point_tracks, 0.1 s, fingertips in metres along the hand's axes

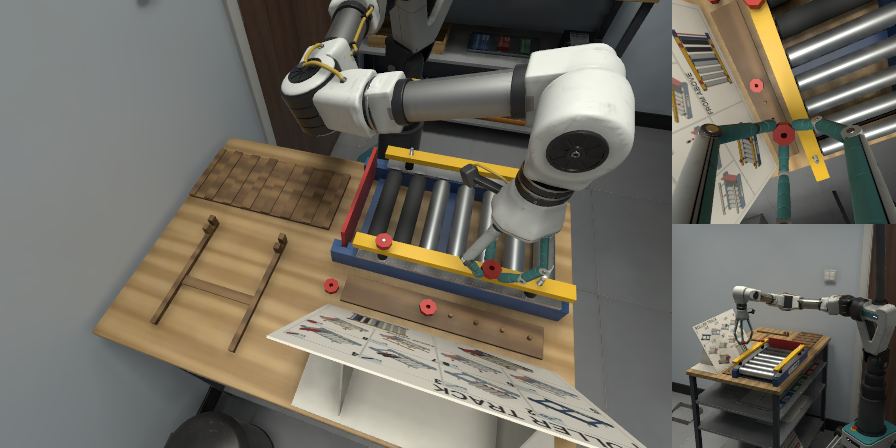R 249 72 572, 7 56 83, 94 -32 13, 25, tips 0 -18 199, 16 9 199, -17 10 199. Base. Camera 683, -7 -57 -82
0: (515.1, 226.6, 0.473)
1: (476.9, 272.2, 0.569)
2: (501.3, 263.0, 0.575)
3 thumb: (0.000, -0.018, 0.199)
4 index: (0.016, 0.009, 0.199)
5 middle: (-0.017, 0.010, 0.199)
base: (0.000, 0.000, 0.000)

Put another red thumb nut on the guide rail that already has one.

0: (538.3, 224.5, 0.467)
1: (504.2, 273.5, 0.559)
2: (511.6, 259.6, 0.572)
3 thumb: (0.000, -0.006, 0.195)
4 index: (-0.001, 0.000, 0.193)
5 middle: (0.001, -0.001, 0.192)
